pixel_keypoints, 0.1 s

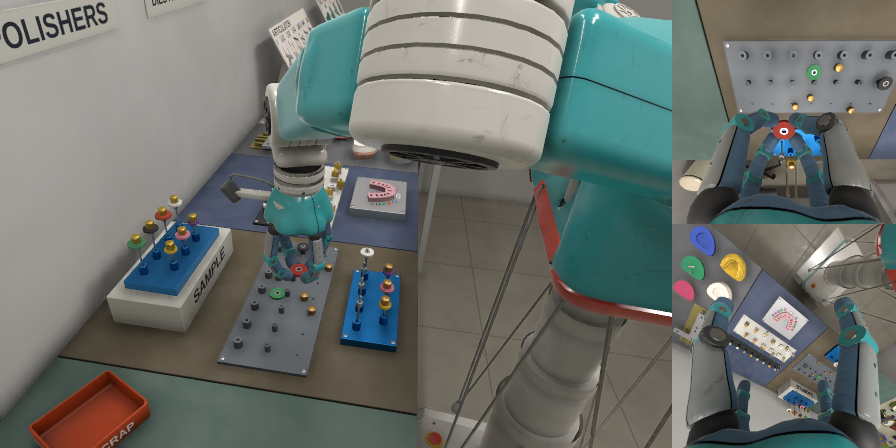R 168 -345 830, -4 84 55, -26 52 -81, 126, tips 0 -73 123, 72 0 123, 0 72 123, -72 0 123. L -50 59 606, -5 83 55, -59 -47 66, 21, tips 0 17 123, 17 0 123, 0 -17 123, -17 0 123. Camera 1341, 4 -84 -55

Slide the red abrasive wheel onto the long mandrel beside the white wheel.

R600124501593211500585233500 L500430538490536526501551543t500497498i494500497m500505498r504500498
